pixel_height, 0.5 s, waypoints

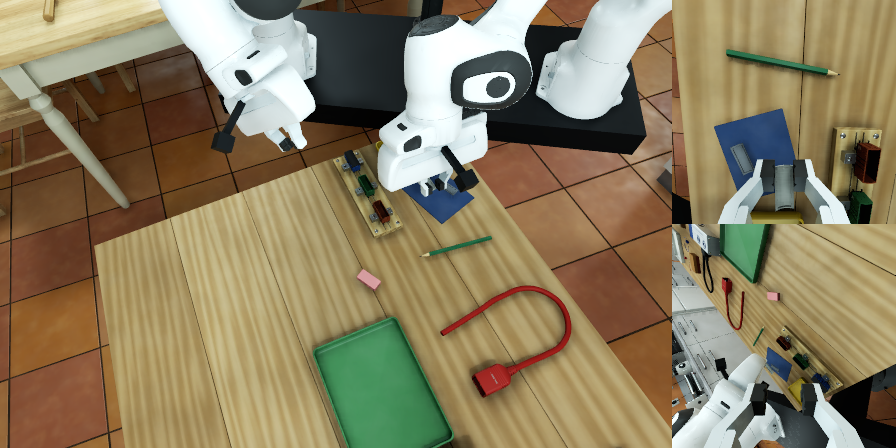R -104 548 486, 49 76 -43, -60 65 47, 29. L 139 671 479, 9 95 -31, -91 -5 -42, 15. Camera 737, -5 86 52, 100 6 0

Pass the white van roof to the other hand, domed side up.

R321150192466494450500 L429171134512537552485
